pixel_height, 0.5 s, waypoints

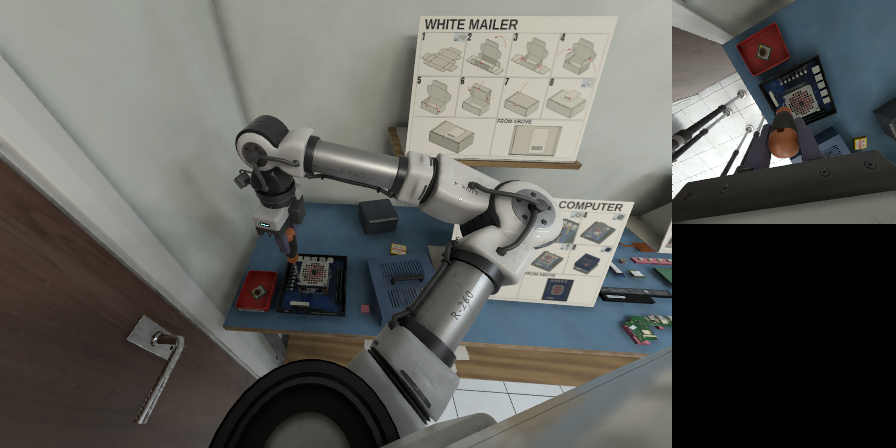R -104 376 322, 1 100 0, 28 0 96, 31. Base. Head -16 45. Camera 620, 0 71 71, 100 0 0

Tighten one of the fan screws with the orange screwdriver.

R288241245499366500490 E500500
